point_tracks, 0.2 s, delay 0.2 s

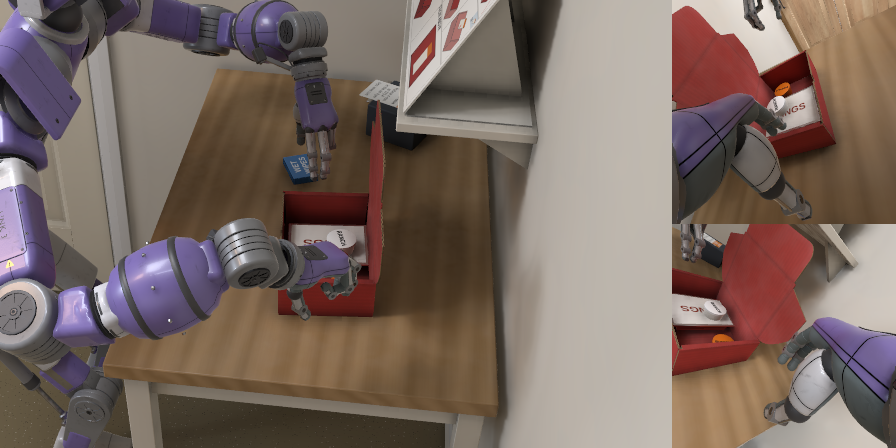R -18 107 1395, 12 68 72, 76 -53 37, 53, tips 15 13 125, 24 81 125, 6 81 126, -10 41 66. L -47 -123 1742, -4 78 62, -32 -60 73, 95, tips 15 9 124, 24 -101 126, 7 -101 126, -10 -40 66. Base. Camera 1892, 4 -78 -63
0: (311.0, 241.7, 1.309)
1: (302.9, 311.6, 1.382)
2: (341.9, 283.3, 1.409)
3: (0.015, 0.013, 0.125)
4: (0.024, 0.081, 0.125)
5: (0.006, 0.081, 0.126)
6: (-0.010, 0.041, 0.066)
10: (310.4, 97.5, 1.667)
11: (299.7, 137.7, 1.784)
12: (318.6, 172.9, 1.700)
13: (0.015, 0.009, 0.124)
14: (0.024, -0.101, 0.126)
15: (0.007, -0.101, 0.126)
16: (-0.010, -0.040, 0.066)
base: (0.000, 0.000, 0.000)

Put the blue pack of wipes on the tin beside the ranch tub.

0: (311.0, 241.4, 1.309)
1: (302.8, 311.3, 1.382)
2: (341.8, 283.1, 1.409)
3: (0.015, 0.012, 0.125)
4: (0.024, 0.080, 0.125)
6: (-0.010, 0.040, 0.065)
10: (304.4, 80.7, 1.739)
11: (294.0, 120.0, 1.856)
12: (311.4, 153.4, 1.772)
13: (0.015, 0.009, 0.125)
15: (0.007, -0.101, 0.125)
16: (-0.010, -0.041, 0.066)
